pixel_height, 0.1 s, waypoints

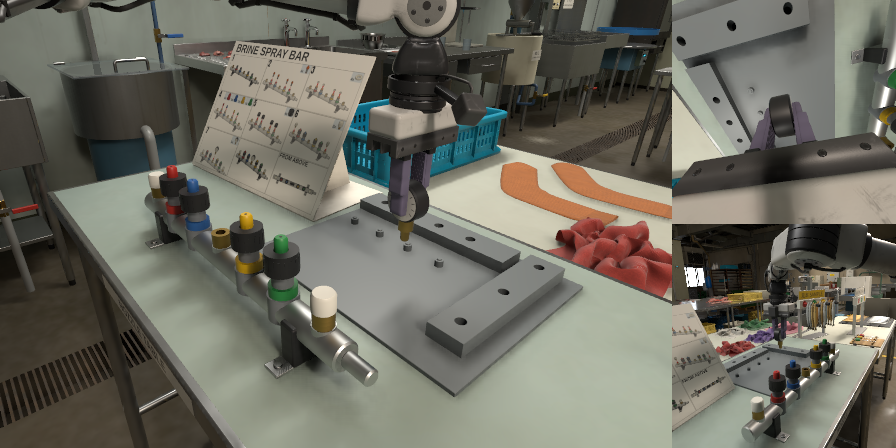R 93 227 520, -1 100 0, -76 0 -65, 24. Base. Camera 351, 0 45 89, 100 -1 0

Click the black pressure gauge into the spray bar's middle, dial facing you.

R291185145500500501487 B500500500
